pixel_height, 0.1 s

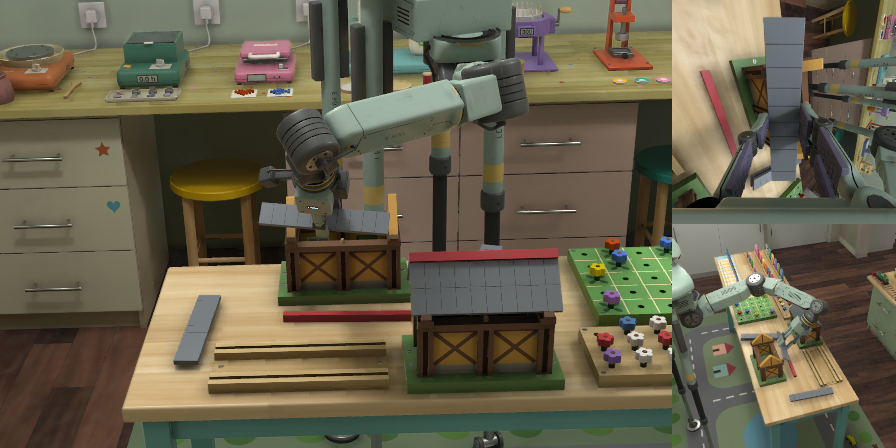R -40 660 1494, 5 75 66, 14 -66 74, 36. Base. Camera 831, -1 41 91, 100 3 0

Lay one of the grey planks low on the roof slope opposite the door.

R335210175505487494487 B500500500
